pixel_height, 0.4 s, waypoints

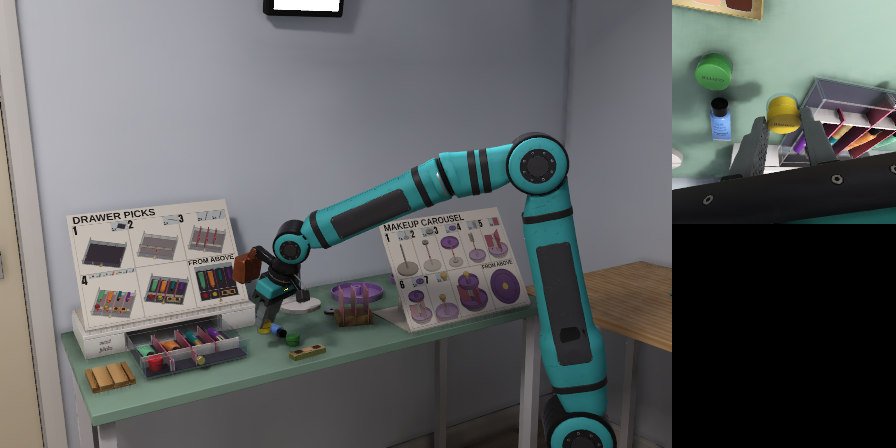R -183 535 1480, -35 91 23, -54 0 -84, 33. Base. Camera 618, 0 20 98, 100 2 0

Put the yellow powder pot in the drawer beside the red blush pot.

R220313114500530501495 B500500500
